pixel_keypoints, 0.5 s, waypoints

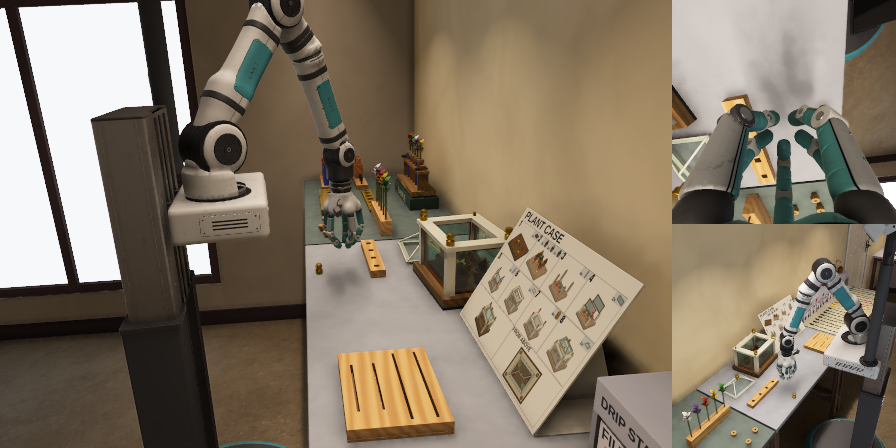R 23 49 1459, 6 95 31, -48 -24 84, 28, tips 0 -22 147, 21 -7 147, 13 18 146, -13 18 147, -21 -7 146. Base. Camera 1430, -5 -95 -31

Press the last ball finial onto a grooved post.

R479481528485544525477535529t500500500i500500500m500500500r500500500l500500500 B500500500
